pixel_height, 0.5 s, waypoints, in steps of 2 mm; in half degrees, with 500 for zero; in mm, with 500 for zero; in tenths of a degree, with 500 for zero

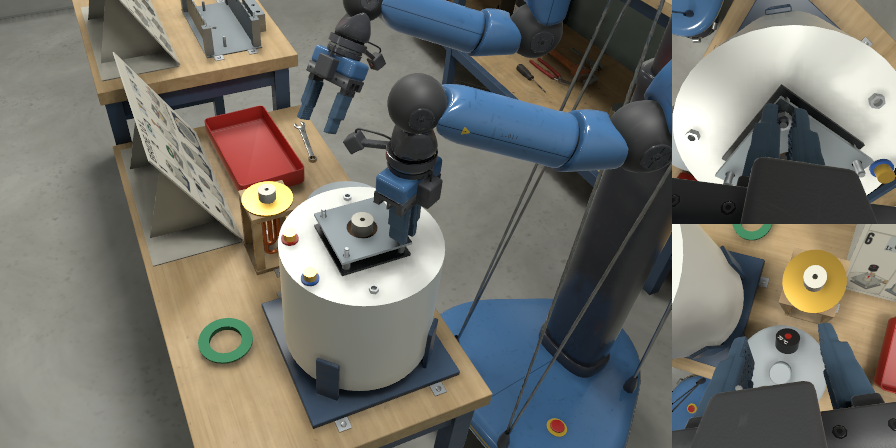R -25 678 980, -36 85 -39, -74 0 67, 56. L 107 679 697, 0 100 0, -65 0 -76, 12. Base. Camera 1691, 1 69 72, 100 -1 0

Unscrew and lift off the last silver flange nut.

R317119507 L404225511500500500488
